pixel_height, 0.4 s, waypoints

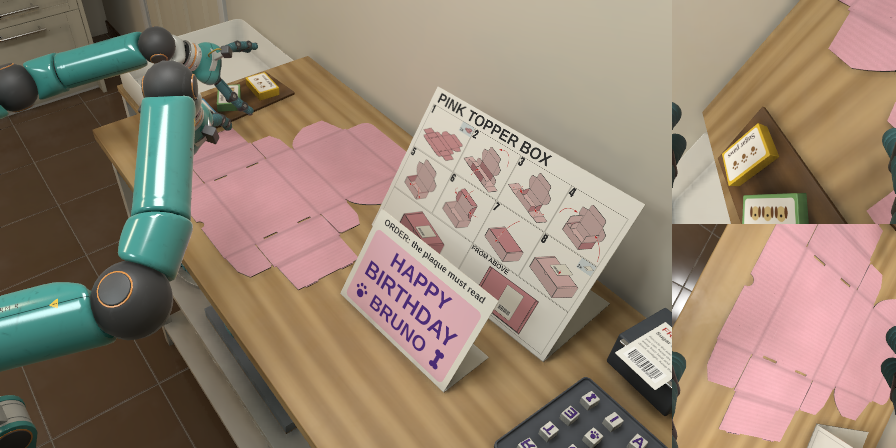R -226 689 876, 0 89 46, 35 -43 83, 126, tips 0 -75 146, 12 74 147, -12 74 147. L -199 782 1286, 67 59 44, 0 60 -80, 126, tips 0 75 145, 12 -74 147, -12 -74 147. Base. Camera 912, 0 69 72, 100 0 0

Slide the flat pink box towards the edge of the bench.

R263162206517540501500i500500500m500500500 L250081117500500500500 B500500500
